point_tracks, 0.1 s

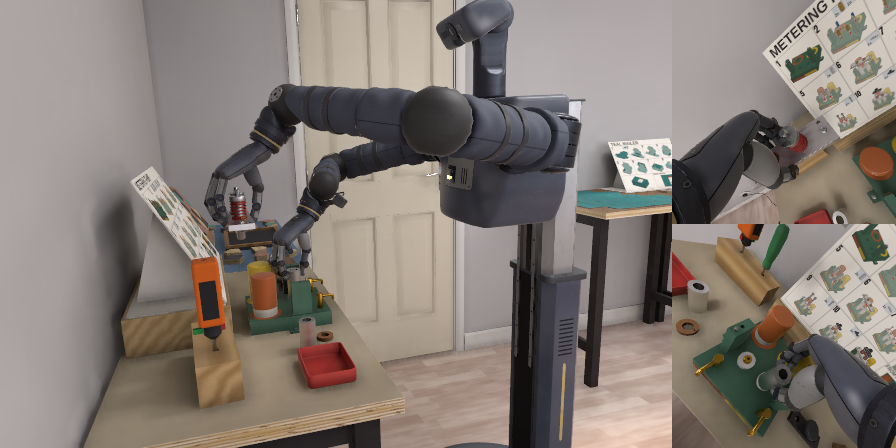R -101 114 1125, 5 98 19, -85 14 -52, 26, tips 16 26 124, 24 69 125, 6 66 125, -10 44 56, -22 42 50. L -180 -15 879, 5 98 20, 97 -9 23, 38, tips 15 -20 124, 21 -73 125, 4 -74 125, -13 -74 121, -28 -70 109. Base. Camera 426, -5 -98 -20
0: (288.9, 221.4, 1.102)
1: (300.8, 269.3, 1.137)
2: (283.3, 273.0, 1.113)
3: (0.016, 0.026, 0.124)
4: (0.024, 0.069, 0.125)
5: (0.006, 0.066, 0.125)
6: (-0.010, 0.044, 0.056)
7: (-0.022, 0.042, 0.050)
10: (231.7, 149.3, 0.854)
11: (253.5, 213.4, 0.885)
12: (221.5, 216.3, 0.872)
13: (0.015, -0.020, 0.124)
14: (0.021, -0.073, 0.125)
15: (0.004, -0.074, 0.125)
16: (-0.013, -0.074, 0.121)
17: (-0.028, -0.070, 0.109)
base: (0.000, 0.000, 0.000)

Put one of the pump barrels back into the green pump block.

0: (288.5, 207.4, 1.086)
1: (300.6, 256.5, 1.120)
2: (282.6, 260.0, 1.097)
3: (0.016, 0.025, 0.124)
5: (0.006, 0.067, 0.125)
6: (-0.010, 0.044, 0.055)
7: (-0.021, 0.041, 0.051)
10: (232.1, 148.0, 0.854)
11: (249.8, 212.6, 0.883)
12: (226.0, 214.6, 0.873)
13: (0.016, -0.051, 0.115)
14: (0.020, -0.056, 0.122)
15: (0.004, -0.064, 0.123)
16: (-0.013, -0.070, 0.121)
